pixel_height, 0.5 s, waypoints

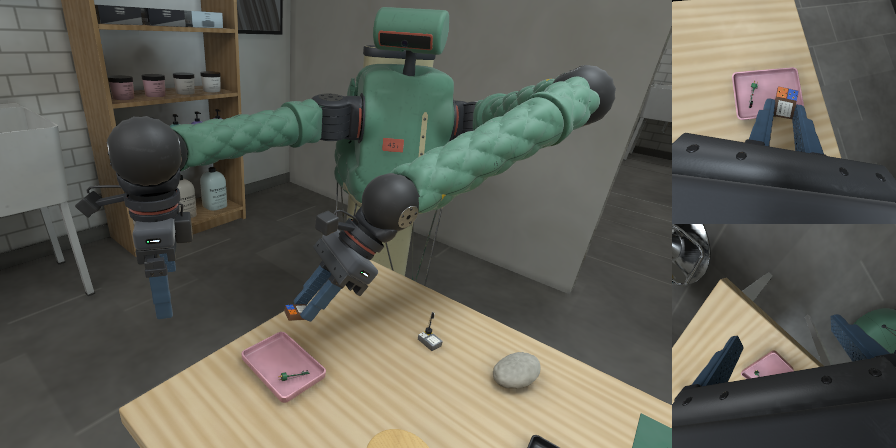R -235 373 515, 0 100 0, -30 0 96, 110. L -23 404 522, -58 78 -23, -39 -1 92, 24. Camera 499, 3 44 90, 100 -6 0

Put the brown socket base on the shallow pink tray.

R141276130500500500500 L283332053508494479476
